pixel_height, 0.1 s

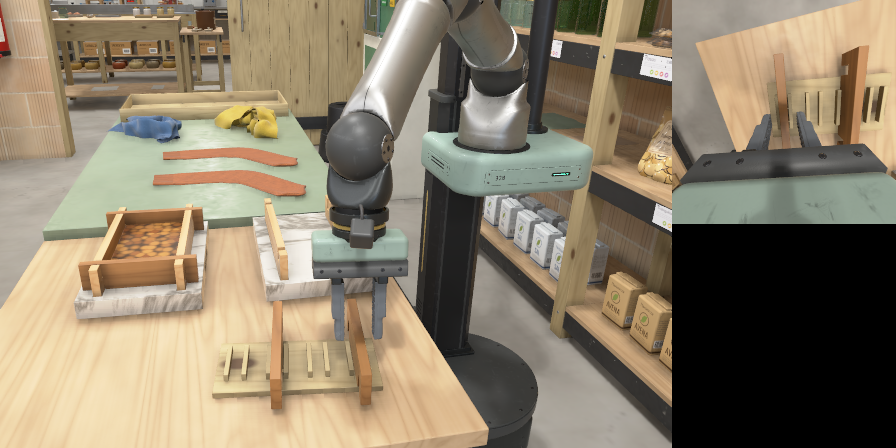R 30 389 596, 1 99 -15, -100 0 -8, 36. Camera 443, 0 39 92, 100 -1 0

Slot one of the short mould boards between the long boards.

R357338038500500500500
